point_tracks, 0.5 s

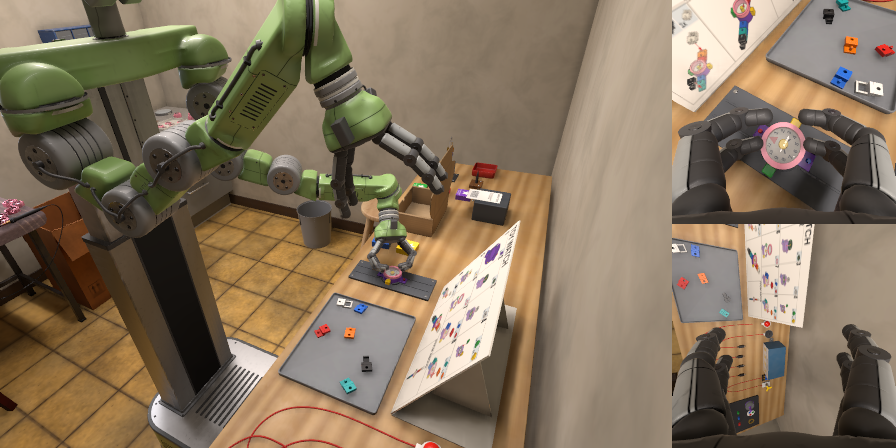R 79 -47 559, 47 79 39, 81 -21 -54, 126, tips 18 -74 147, 18 74 147, -18 74 147, -18 -74 147. L 165 138 1086, 5 97 -25, -100 5 1, 24, tips 18 21 128, 18 -19 127, -18 -31 131, -18 30 131. Base. Camera 748, -5 -85 -53
0: (352.1, 117.9, 0.513)
1: (347.4, 203.2, 0.599)
2: (436.2, 177.7, 0.520)
3: (0.018, -0.074, 0.147)
4: (0.018, 0.074, 0.147)
5: (-0.018, 0.074, 0.147)
6: (-0.018, -0.074, 0.147)
10: (389.0, 230.4, 1.117)
11: (384.9, 271.5, 1.087)
12: (400.2, 270.8, 1.086)
13: (0.018, 0.021, 0.128)
14: (0.018, -0.019, 0.127)
15: (-0.018, -0.031, 0.131)
16: (-0.018, 0.030, 0.131)
base: (0.000, 0.000, 0.000)

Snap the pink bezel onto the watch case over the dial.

0: (352.1, 117.8, 0.513)
1: (347.4, 203.1, 0.599)
2: (436.1, 177.7, 0.520)
10: (389.1, 229.4, 1.115)
11: (380.0, 270.9, 1.084)
12: (405.1, 269.6, 1.084)
13: (0.018, 0.034, 0.134)
14: (0.018, -0.034, 0.133)
15: (-0.018, -0.035, 0.133)
16: (-0.018, 0.034, 0.133)
base: (0.000, 0.000, -0.001)
